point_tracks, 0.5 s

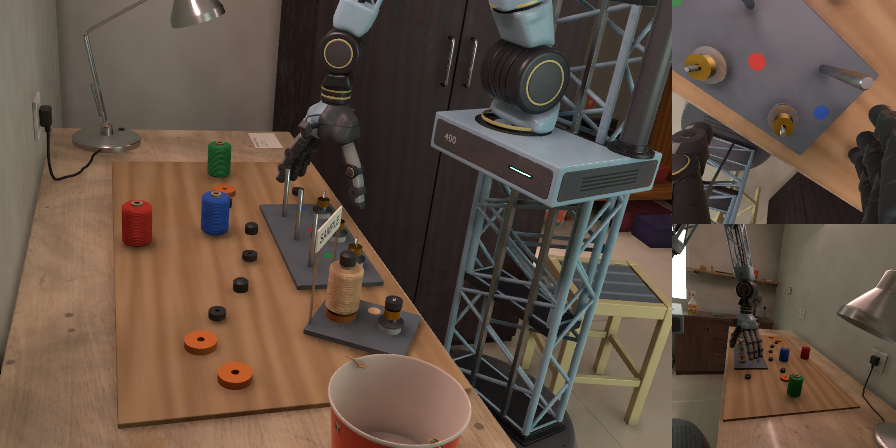R -22 -83 1472, -12 90 41, -78 -34 53, 152, tips 0 -87 178, 30 93 178, 0 88 179, -30 92 177. Camera 623, 11 -91 -41
0: (330.7, 127.5, 1.423)
1: (357.1, 196.3, 1.427)
2: (293.2, 170.5, 1.517)
3: (0.000, -0.087, 0.178)
4: (0.030, 0.093, 0.178)
5: (0.000, 0.088, 0.179)
6: (-0.030, 0.092, 0.177)

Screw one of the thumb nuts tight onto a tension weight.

0: (331.0, 120.1, 1.416)
1: (356.1, 188.7, 1.422)
2: (294.5, 164.2, 1.509)
3: (0.000, -0.084, 0.176)
4: (0.030, 0.082, 0.178)
5: (0.000, 0.081, 0.178)
6: (-0.030, 0.081, 0.178)
